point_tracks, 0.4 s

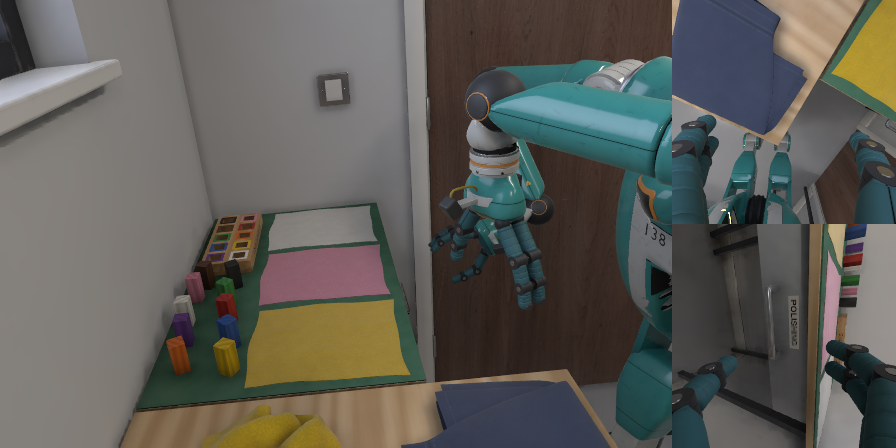R 258 86 1266, -84 51 19, -54 -75 -37, 88, tips 0 -56 146, 12 49 147, -12 49 147. L 213 66 742, 10 91 41, -45 -33 83, 126, tips 0 75 145, 12 -74 147, -12 -74 147. Base. Camera 1415, -10 -91 -41
0: (491.3, 233.9, 1.243)
1: (456.1, 276.6, 1.286)
2: (434.5, 242.9, 1.246)
3: (0.000, -0.056, 0.146)
4: (0.012, 0.049, 0.147)
5: (-0.012, 0.049, 0.147)
10: (492.4, 189.3, 0.693)
11: (456.3, 251.3, 0.803)
12: (530.5, 294.2, 0.681)
13: (0.000, 0.075, 0.145)
14: (0.012, -0.074, 0.147)
15: (-0.012, -0.074, 0.147)
base: (0.000, 0.000, 0.000)

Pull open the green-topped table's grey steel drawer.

0: (478.7, 250.5, 1.254)
1: (441.4, 288.0, 1.292)
2: (425.3, 263.9, 1.262)
3: (0.000, -0.042, 0.146)
4: (0.012, 0.033, 0.147)
5: (-0.012, 0.033, 0.147)
10: (492.4, 189.4, 0.693)
11: (456.3, 251.4, 0.803)
12: (530.5, 294.4, 0.682)
